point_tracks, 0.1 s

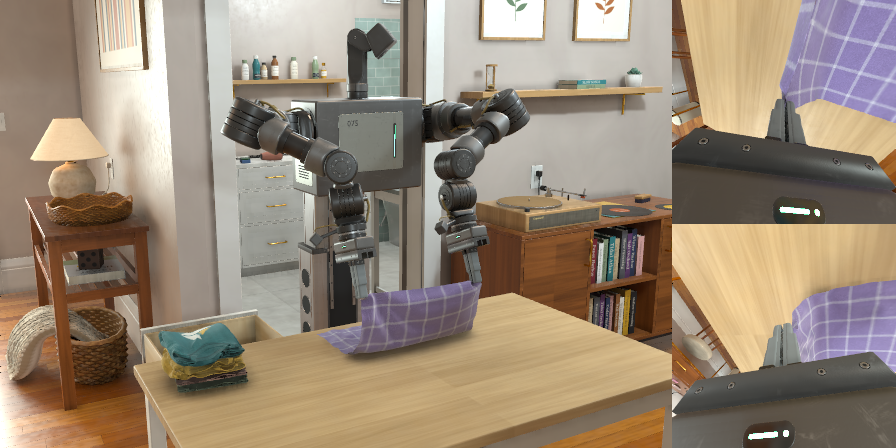R 56 153 1571, 16 98 -7, -44 14 89, 1. L 341 132 1728, 19 97 -14, -42 21 88, 2. Base. Camera 1445, -1 -98 -21
0: (351.8, 238.5, 1.580)
1: (362.6, 291.4, 1.562)
2: (358.2, 291.9, 1.580)
10: (464.0, 229.4, 1.744)
11: (471.8, 277.7, 1.737)
12: (477.1, 276.5, 1.718)
base: (0.000, 0.000, 0.000)

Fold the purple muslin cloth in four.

0: (347.2, 236.4, 1.601)
1: (357.6, 288.7, 1.584)
2: (353.5, 289.1, 1.601)
10: (458.8, 227.9, 1.763)
11: (466.7, 275.6, 1.755)
12: (471.5, 274.5, 1.738)
